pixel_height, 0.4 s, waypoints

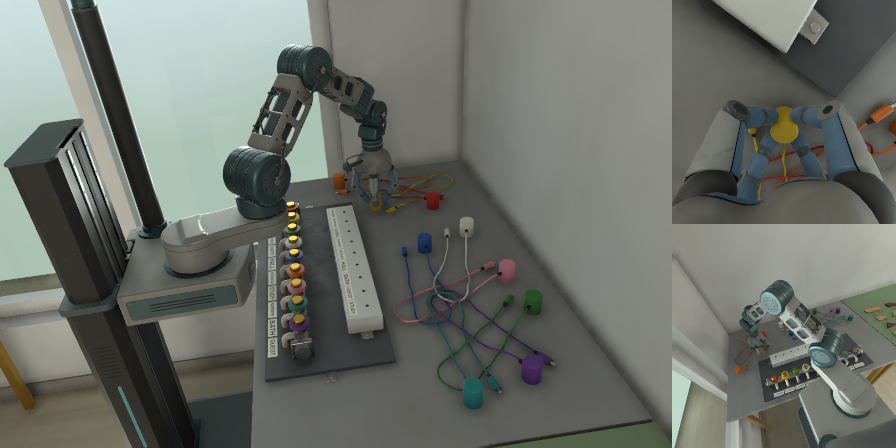R 43 756 1382, 0 100 0, 10 0 99, 28, tips 0 -23 156, 24 0 157, 0 24 157, -23 0 157. Base. Camera 782, -5 52 85, 100 10 0

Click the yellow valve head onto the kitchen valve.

R374190049499500500485t500524487i465500477m500465477r534500478 B500500500
